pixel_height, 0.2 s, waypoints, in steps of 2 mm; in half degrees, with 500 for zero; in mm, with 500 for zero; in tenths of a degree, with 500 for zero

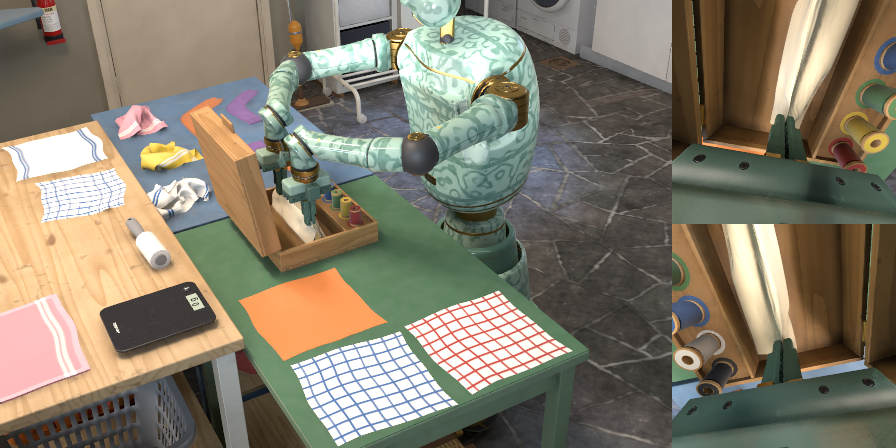R -203 1084 1954, -2 100 -2, -89 -2 -45, 2. L -125 1086 1796, 1 100 0, 89 -1 46, 2. Base. Camera 1966, -3 52 85, 100 5 0

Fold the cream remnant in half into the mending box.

R279189440501499500499 L306220439500500500498 B500499500
